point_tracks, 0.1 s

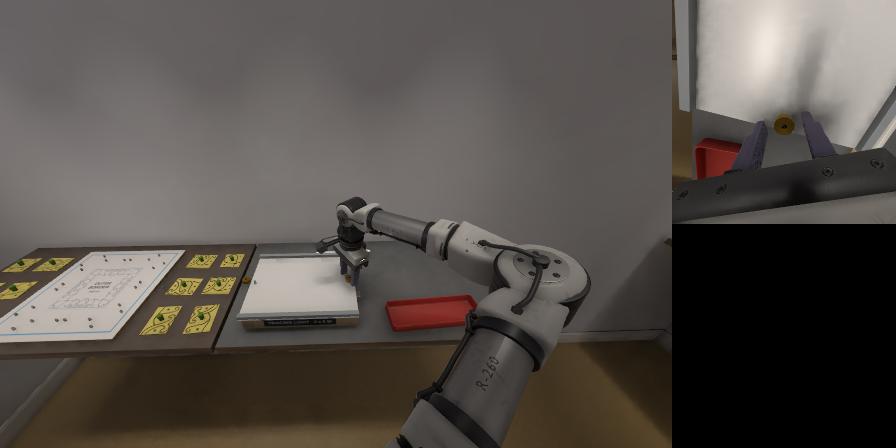R 39 158 683, -1 84 54, -52 -46 72, 45. Base. Camera 589, 0 -84 -54
0: (349.6, 243.7, 0.618)
1: (354.1, 281.8, 0.660)
2: (342.2, 268.5, 0.706)
base: (0.000, 0.000, 0.000)

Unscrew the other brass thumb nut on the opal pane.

0: (350.1, 246.0, 0.624)
1: (350.8, 279.3, 0.680)
2: (346.2, 274.3, 0.697)
